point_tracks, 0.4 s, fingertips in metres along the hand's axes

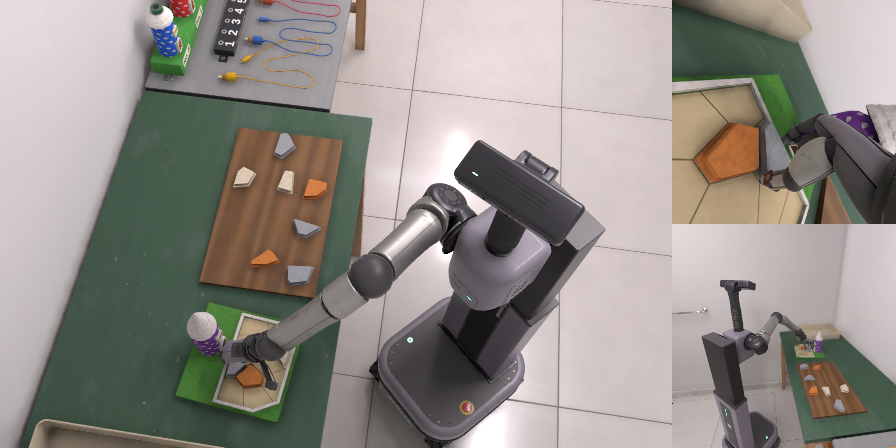R -237 331 1702, 1 30 95, -100 -1 2, 29, tips 11 10 105, 12 65 105, 5 38 53, -9 36 47. Base. Camera 2614, -1 -45 -89
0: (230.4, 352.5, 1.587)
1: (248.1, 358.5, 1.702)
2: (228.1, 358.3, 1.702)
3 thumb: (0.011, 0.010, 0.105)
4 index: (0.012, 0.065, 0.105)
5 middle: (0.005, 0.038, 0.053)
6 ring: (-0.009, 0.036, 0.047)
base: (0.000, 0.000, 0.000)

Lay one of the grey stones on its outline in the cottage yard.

0: (230.1, 353.0, 1.590)
1: (244.7, 358.9, 1.704)
2: (230.8, 358.7, 1.705)
3 thumb: (0.012, 0.018, 0.104)
4 index: (0.013, 0.056, 0.104)
base: (0.000, 0.000, 0.001)
